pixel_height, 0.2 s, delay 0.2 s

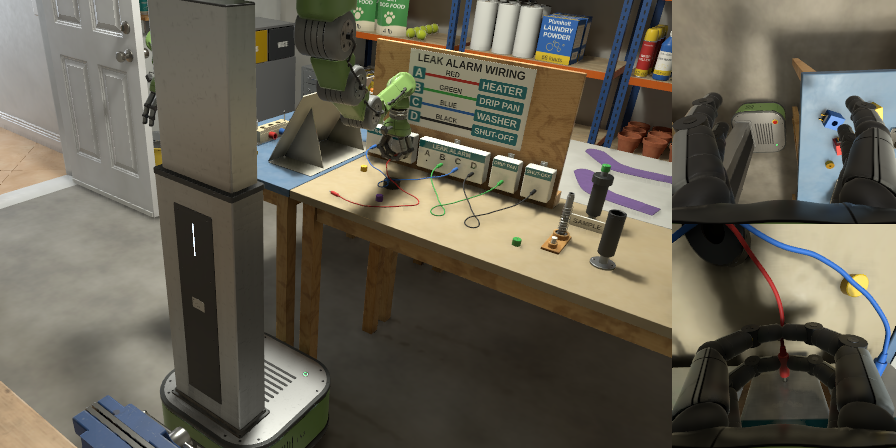R 233 696 1854, 0 100 0, -80 0 60, 0, tips 18 -7 131, 18 5 130, -18 10 129, -18 -11 129. L -561 617 1951, 0 100 0, 64 0 77, 126, tips 18 74 147, 18 -74 147, -18 -74 147, -18 74 147. Base. Camera 746, 2 46 89, 100 -5 0

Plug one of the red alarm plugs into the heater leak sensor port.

R394157053500500500500t500516487i500474479m500476483r500523483 B500500500
